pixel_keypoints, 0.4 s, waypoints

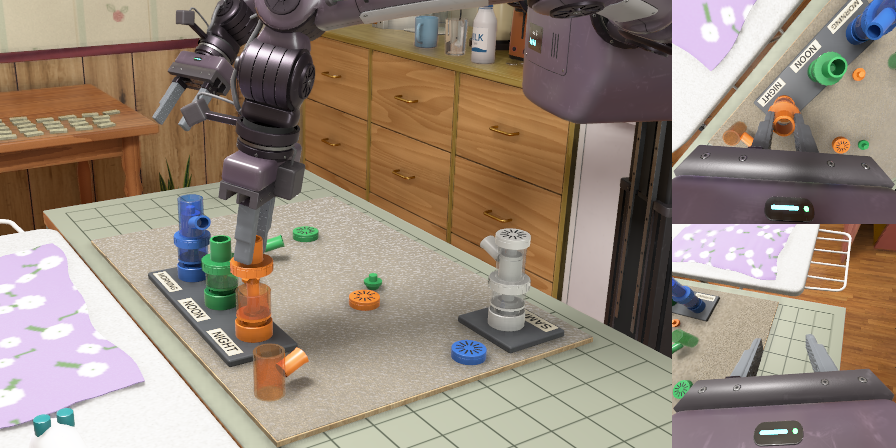R -271 -175 1461, -47 84 -26, -76 -23 61, 58. L -99 27 1016, -17 90 40, 35 -32 88, 25. Base. Camera 1371, 1 -94 -35

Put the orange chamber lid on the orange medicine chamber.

R374257500353348500323337500 L428388502422524499408541504 B500500500
